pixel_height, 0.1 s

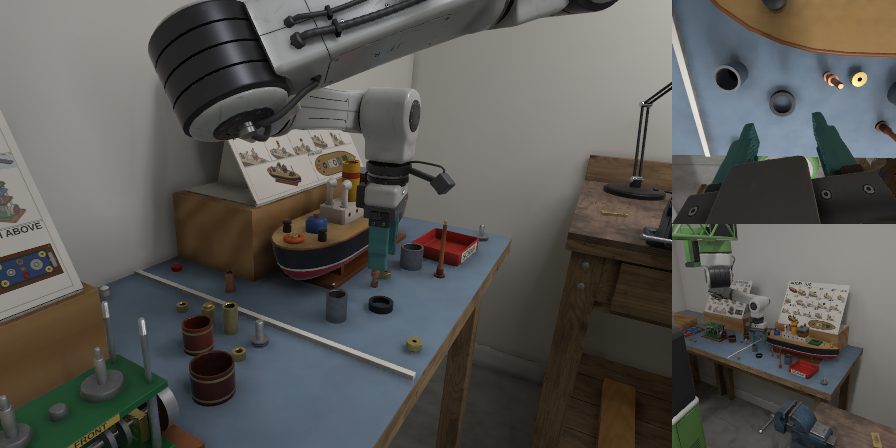R 85 278 673, 0 100 0, 32 0 95, 62. Base. Camera 376, 1 32 95, 100 -3 0

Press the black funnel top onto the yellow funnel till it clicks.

R381275059500500500500 B500500500
